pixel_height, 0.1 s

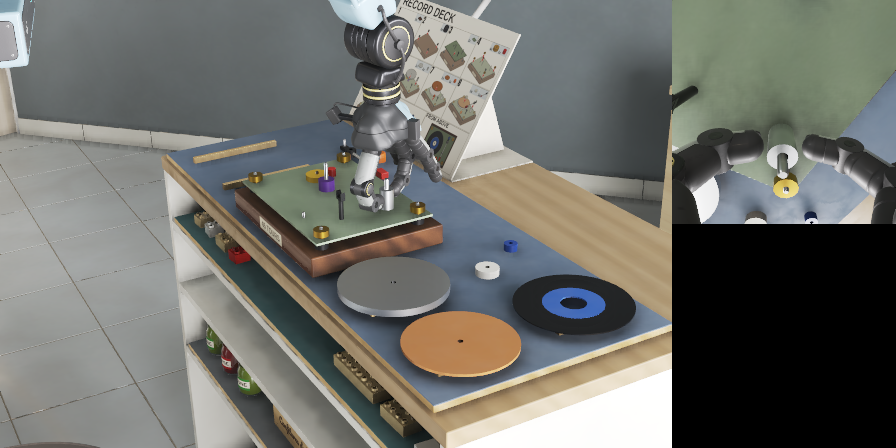R 57 713 1608, 3 100 4, 56 -5 83, 31, tips 0 -29 157, 30 114 165, 0 25 160, -30 113 167. Base. Camera 795, -2 42 91, 100 4 0

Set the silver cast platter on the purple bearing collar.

R386198084500500500499t500501501i500509493m500501500r500511491 B500500500
